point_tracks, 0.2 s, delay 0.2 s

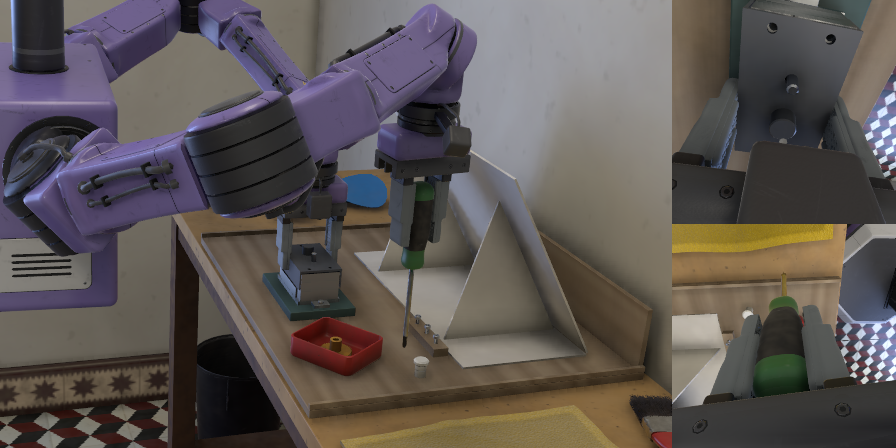R 90 8 1218, -7 94 35, -89 10 -45, 30. L -42 51 1609, -7 94 35, -94 5 -33, 63. Base. Camera 1486, 7 -94 -34
0: (424.7, 127.7, 1.176)
1: (433.0, 227.8, 1.229)
2: (395.5, 232.4, 1.206)
10: (311.9, 180.6, 1.567)
11: (279.9, 258.4, 1.595)
12: (332.9, 255.2, 1.623)
base: (0.000, 0.000, 0.000)

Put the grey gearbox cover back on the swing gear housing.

0: (424.8, 127.6, 1.176)
1: (422.1, 229.1, 1.222)
2: (407.0, 230.9, 1.213)
10: (311.9, 182.1, 1.568)
11: (283.2, 259.6, 1.598)
12: (329.8, 256.7, 1.622)
